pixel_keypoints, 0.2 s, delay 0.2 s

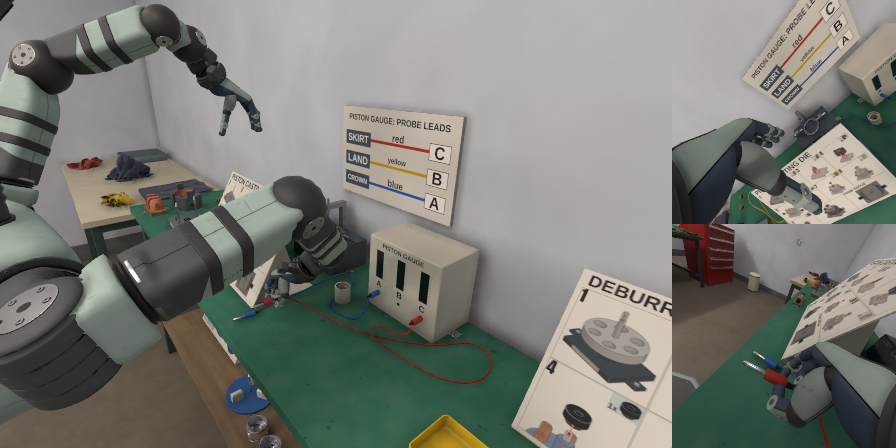R -156 191 874, -39 92 8, -55 -30 78, 3, tips 14 27 90, 15 48 92, 6 38 52, -9 36 47. L -223 -222 865, 0 93 37, -68 27 -68, 81, tips 13 10 103, 18 -89 104, 3 -89 105, -11 -90 102. Base. Camera 570, 0 -93 -38

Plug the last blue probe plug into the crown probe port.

R436566535425639525420635515t501509496i502490494m500500500r500499500 L400276501 B500500500
